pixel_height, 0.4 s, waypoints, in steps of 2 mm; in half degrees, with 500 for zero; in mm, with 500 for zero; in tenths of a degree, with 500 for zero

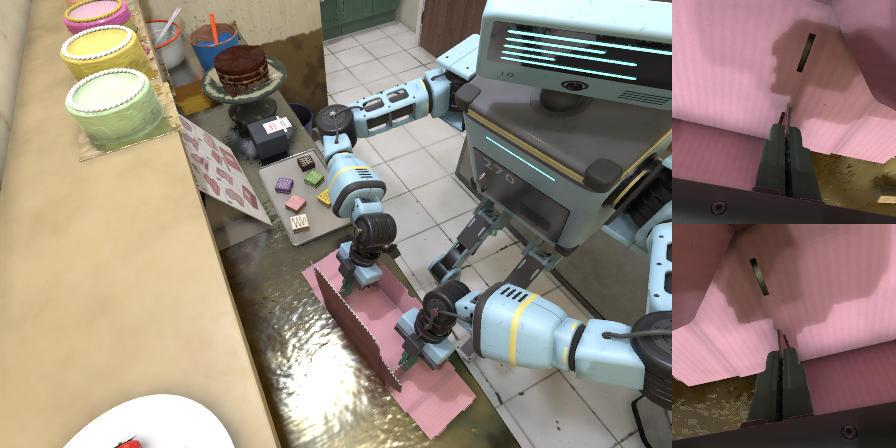R -21 814 412, -33 92 -20, 53 0 -85, 2. L 107 816 233, -31 92 -25, 61 -1 -79, 2. Base. Camera 1682, -5 79 61, 100 6 0

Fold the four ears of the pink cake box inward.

R338282433497447498499 L412373434504553503499 B500500500
